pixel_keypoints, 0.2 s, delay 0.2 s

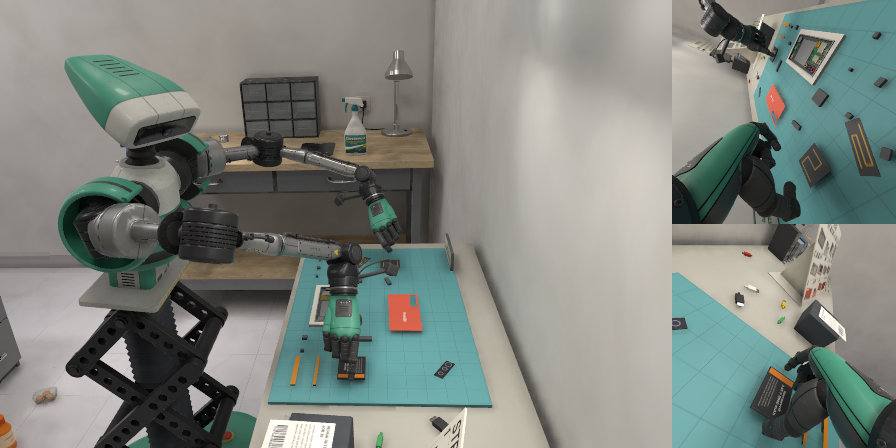R 33 286 1121, 4 91 40, -6 41 -91, 54, tips 15 0 124, 15 94 125, 6 44 75, -10 41 66, -21 39 60. L 159 67 1527, 48 82 33, 7 -40 91, 31, tips 16 -15 108, 16 -79 109, 6 -43 74, -10 -40 66, -21 -39 59. Base. Camera 752, -4 -91 -40

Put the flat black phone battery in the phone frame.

R513638505515694502514725507t501501500i500500500m500500500r500500500l500500500 L535482500554527503554540497t499501500i500500500m500500500r500500501l500500500 B500500500
